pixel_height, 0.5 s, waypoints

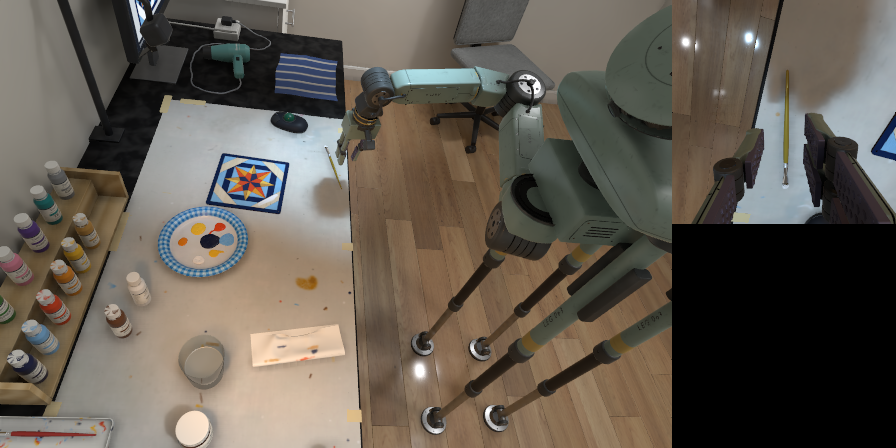R 149 801 886, -12 99 12, -96 -8 -27, 32. Camera 907, 11 78 62, 99 -14 0

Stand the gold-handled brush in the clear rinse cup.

R339167040487500487498
